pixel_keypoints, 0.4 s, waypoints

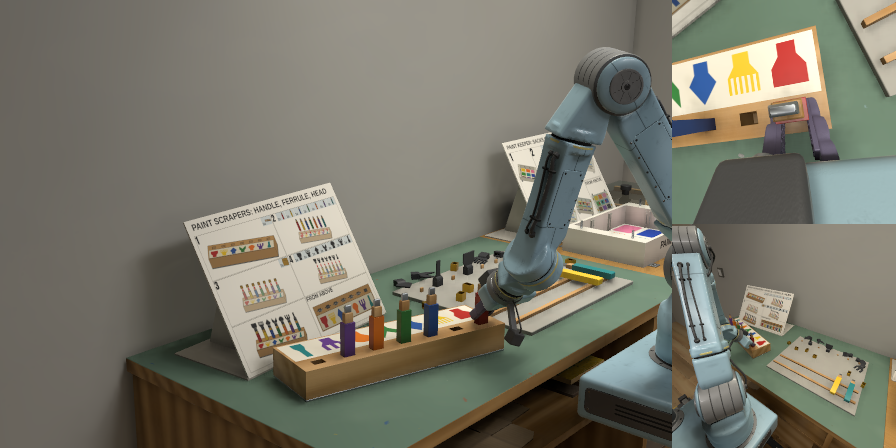R 266 166 1698, -37 53 77, 86 -13 50, 21. Base. Camera 1526, 0 -97 -26

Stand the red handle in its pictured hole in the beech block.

R672585500629635498651626502 B500501500
